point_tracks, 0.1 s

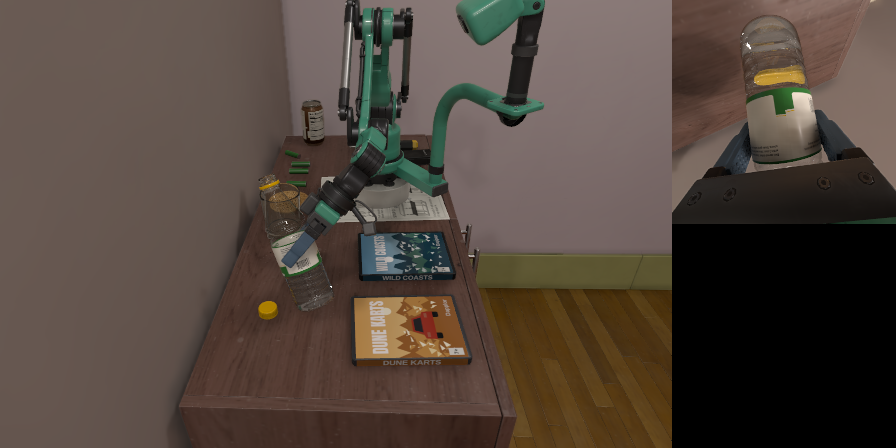R -65 42 713, -63 75 20, -2 24 -97, 59. Camera 527, -4 -84 -54
0: (341.7, 190.3, 0.689)
1: (295.2, 243.1, 0.751)
2: (289.6, 258.4, 0.674)

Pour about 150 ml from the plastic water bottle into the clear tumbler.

0: (336.9, 182.6, 0.705)
1: (296.9, 237.7, 0.769)
2: (284.5, 247.5, 0.695)
